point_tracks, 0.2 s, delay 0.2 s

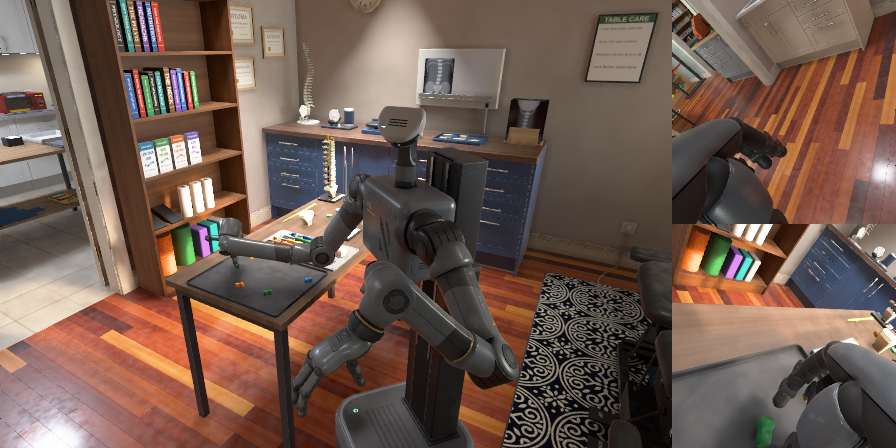R -403 148 1680, 0 90 43, 0 -43 90, 20, tips 17 21 124, 26 72 125, 6 44 72, -13 40 65. L -11 301 755, 1 92 39, 95 -13 29, 96, tips 17 13 122, 29 -106 123, 6 -107 125, -18 -107 121. Base. Camera 833, -1 -92 -39
0: (233.5, 233.0, 1.628)
1: (235.5, 261.7, 1.662)
2: (237.6, 256.7, 1.698)
3: (0.017, 0.021, 0.124)
4: (0.026, 0.072, 0.125)
5: (0.006, 0.044, 0.072)
6: (-0.013, 0.040, 0.065)
10: (328.0, 333.9, 0.707)
11: (358.4, 379.5, 0.771)
12: (298.2, 395.0, 0.738)
13: (0.017, 0.013, 0.122)
14: (0.029, -0.106, 0.123)
15: (0.006, -0.107, 0.125)
16: (-0.018, -0.107, 0.121)
base: (0.000, 0.000, 0.000)

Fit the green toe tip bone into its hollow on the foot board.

0: (233.3, 232.1, 1.627)
1: (235.6, 260.6, 1.663)
2: (237.2, 256.1, 1.694)
3: (0.017, 0.025, 0.124)
4: (0.026, 0.068, 0.125)
5: (0.006, 0.044, 0.075)
6: (-0.013, 0.040, 0.067)
10: (328.0, 333.9, 0.708)
11: (358.4, 379.4, 0.771)
12: (298.2, 394.9, 0.738)
